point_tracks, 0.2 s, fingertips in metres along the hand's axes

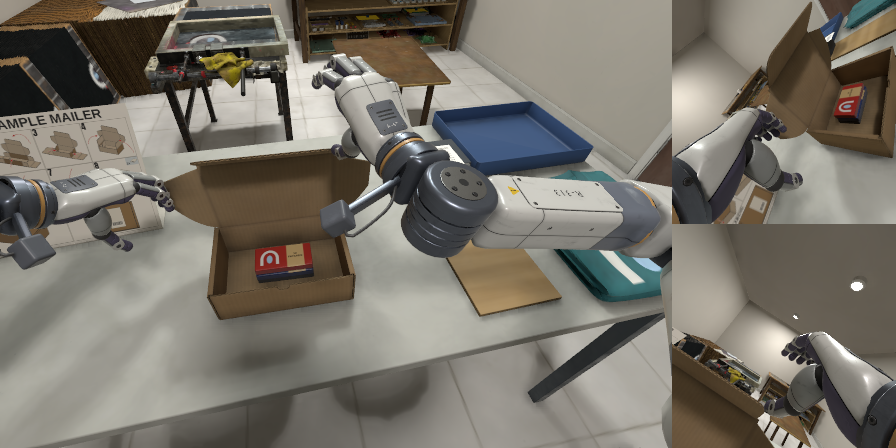R -8 -148 449, -39 -22 89, -22 -92 -33, 76, tips 14 0 124, 21 90 126, 4 91 125, -13 91 121, -27 91 108. L -305 0 528, 9 46 88, -55 76 -34, 70, tips 15 -4 124, 21 -89 125, 4 -89 125, -13 -90 121, -27 -89 109. Base. Head -12 46. Camera 551, 0 -69 -72
0: (372.9, 106.3, 0.342)
1: (336.7, 149.3, 0.464)
2: (321.1, 77.3, 0.433)
3 thumb: (0.014, 0.000, 0.124)
4 index: (0.021, 0.090, 0.126)
5 middle: (0.004, 0.091, 0.125)
6 ring: (-0.013, 0.091, 0.121)
7 little: (-0.027, 0.091, 0.108)
10: (88.1, 180.0, 0.422)
11: (123.1, 244.8, 0.513)
12: (165.1, 202.0, 0.543)
13 thumb: (0.015, -0.004, 0.124)
14 index: (0.021, -0.089, 0.125)
15 middle: (0.004, -0.089, 0.125)
16 ring: (-0.013, -0.090, 0.121)
17 little: (-0.027, -0.089, 0.109)
base: (0.000, 0.000, 0.000)
head: (-0.209, 0.803)

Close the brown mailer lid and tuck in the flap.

0: (400.4, 95.6, 0.358)
1: (363.1, 145.3, 0.481)
2: (350.1, 76.2, 0.457)
3 thumb: (0.015, 0.001, 0.125)
4 index: (0.021, 0.092, 0.126)
6 ring: (-0.013, 0.093, 0.121)
7 little: (-0.028, 0.094, 0.107)
10: (79.8, 176.1, 0.413)
11: (122.4, 238.7, 0.511)
12: (157.5, 189.6, 0.538)
13 thumb: (0.015, -0.003, 0.124)
14 index: (0.021, -0.090, 0.125)
15 middle: (0.004, -0.090, 0.125)
17 little: (-0.028, -0.092, 0.108)
